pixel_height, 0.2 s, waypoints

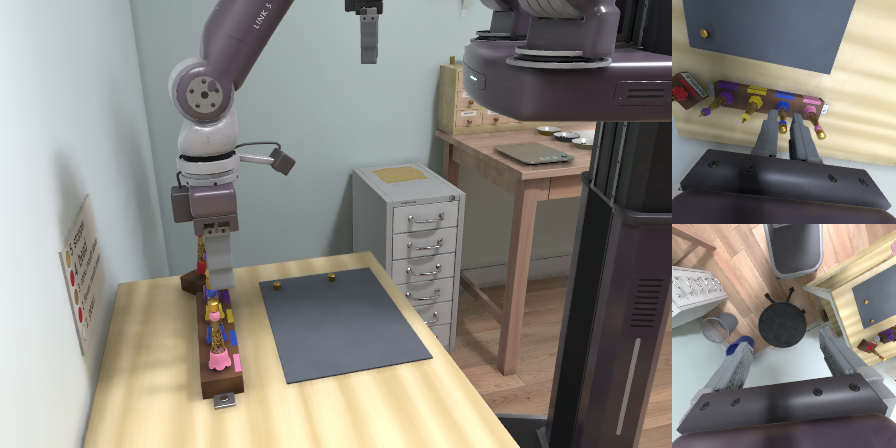R 63 100 1117, 0 100 0, -9 0 -100, 94. L -148 312 617, 0 100 0, 25 0 -97, 20. Base. Camera 431, -1 37 93, 100 2 0

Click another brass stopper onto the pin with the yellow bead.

R369054330500500500500 L241269114500500500500 B500500500
